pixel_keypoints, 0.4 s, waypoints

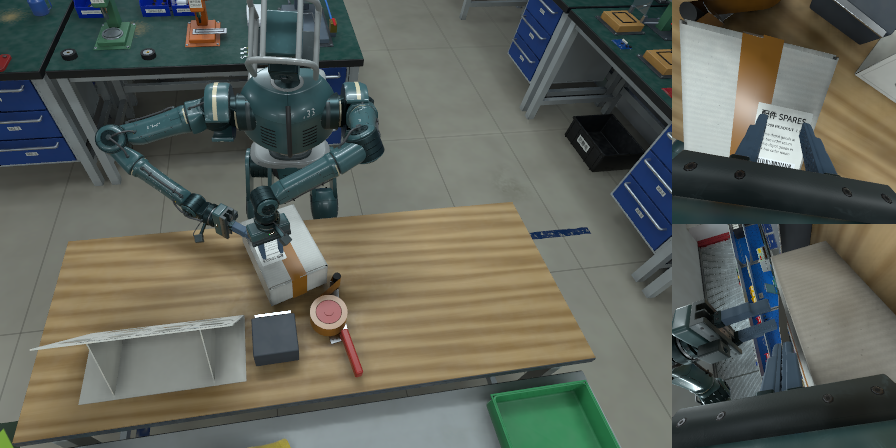R -256 34 1280, 88 44 -17, -12 56 82, 0. L -185 80 1229, -2 66 75, -89 32 -31, 42. Base. Camera 1167, 5 -61 -79

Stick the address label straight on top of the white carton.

R382490500 L432503505
